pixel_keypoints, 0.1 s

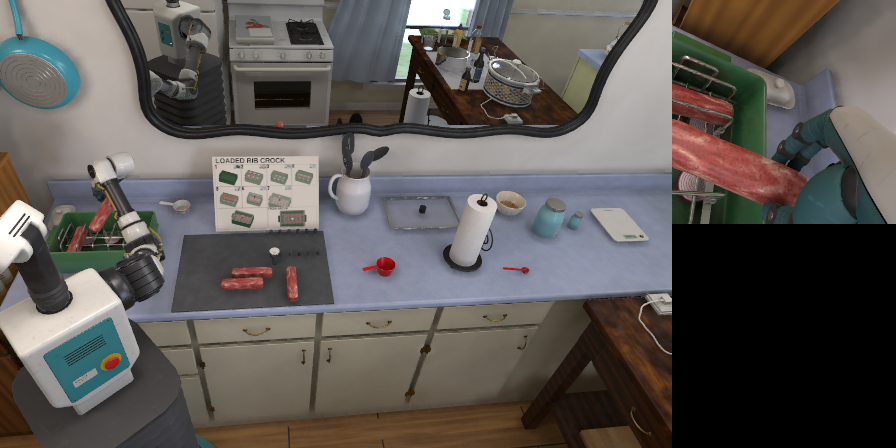R -819 -83 1671, -4 67 74, -94 -27 19, 27, tips 13 26 124, 23 68 126, 6 68 125, -10 43 56, -22 42 51. Base. Camera 1312, 7 -74 -66

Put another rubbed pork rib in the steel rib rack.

R252429492268467496260465492t505534487i498480493m500481492r500499500l500500500
